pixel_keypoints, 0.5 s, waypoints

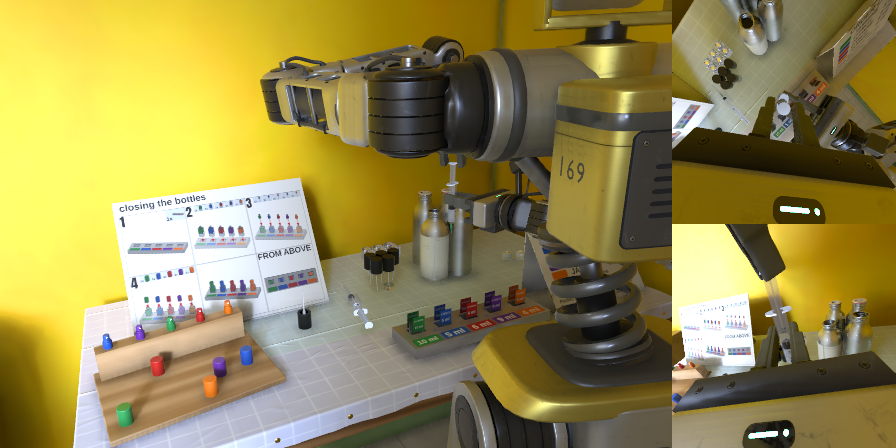R 240 -52 1039, -59 -22 78, 81 -22 55, 15. L 232 -128 1019, 22 82 53, 80 16 -58, 26. Base. Camera 1293, -4 -95 -31

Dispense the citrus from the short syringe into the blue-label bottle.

R673533444607518429612514426 L602364433619461418598454429 B500500500
